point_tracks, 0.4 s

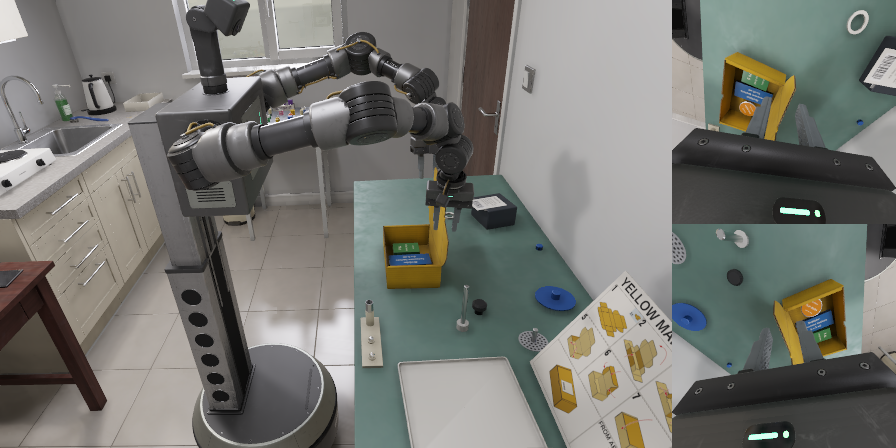R 283 3 1131, 5 79 61, -98 -8 18, 35. L 298 -161 1410, 4 92 38, 99 -9 11, 35. Base. Camera 829, -7 -86 -50
0: (449.3, 185.2, 1.058)
1: (455.2, 225.0, 1.126)
2: (433.3, 223.3, 1.137)
10: (428.6, 136.0, 1.365)
11: (435.3, 172.4, 1.413)
12: (418.9, 173.7, 1.407)
base: (0.000, 0.000, 0.000)

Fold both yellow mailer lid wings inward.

0: (452.5, 185.9, 1.061)
1: (457.9, 224.3, 1.133)
2: (436.4, 224.6, 1.137)
10: (432.5, 137.5, 1.365)
11: (439.2, 174.4, 1.408)
12: (422.0, 174.7, 1.411)
